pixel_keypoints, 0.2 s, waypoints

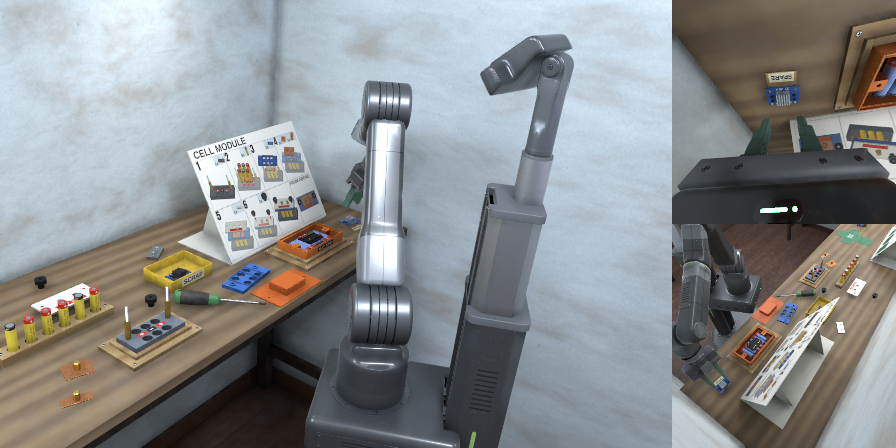R 46 -67 1825, -41 67 62, -65 27 -71, 38. Base. Camera 1587, 8 -91 -41

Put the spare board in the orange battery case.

R533425503521466502508473502 B500500500
